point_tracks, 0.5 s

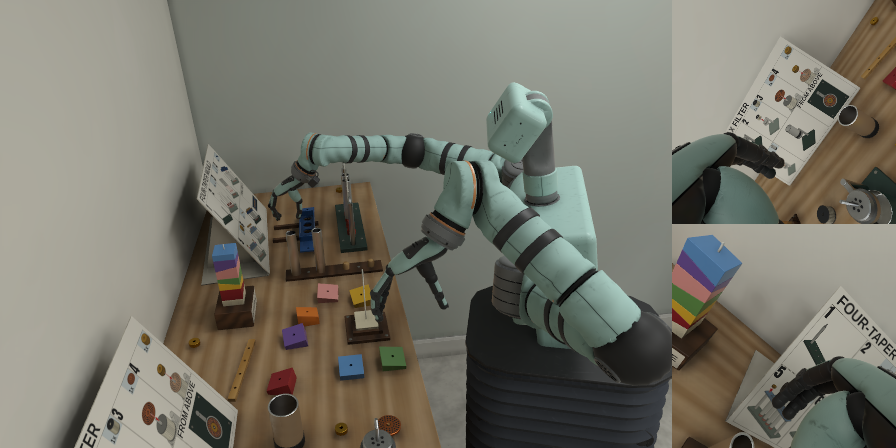R -126 -23 1491, 9 87 48, -98 1 18, 40, tips 13 13 104, 20 65 105, 6 66 105. L 113 126 857, 12 95 27, 99 -13 4, 81, tips 13 10 103, 18 -89 104, 3 -90 105. Base. Camera 1748, -9 -88 -47
0: (280.7, 172.2, 1.434)
1: (298.2, 214.0, 1.486)
2: (276.1, 214.2, 1.497)
3: (0.013, 0.013, 0.104)
4: (0.020, 0.065, 0.105)
5: (0.006, 0.066, 0.105)
10: (403.4, 231.1, 0.824)
11: (442.7, 302.1, 0.859)
12: (377.1, 311.2, 0.855)
13: (0.013, 0.010, 0.103)
14: (0.018, -0.089, 0.104)
15: (0.003, -0.090, 0.105)
base: (0.000, 0.000, 0.000)

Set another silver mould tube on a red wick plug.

0: (282.1, 181.4, 1.447)
1: (299.3, 222.6, 1.498)
2: (277.5, 222.7, 1.509)
4: (0.020, 0.066, 0.105)
10: (403.7, 230.7, 0.825)
11: (442.9, 301.6, 0.860)
12: (377.3, 310.7, 0.856)
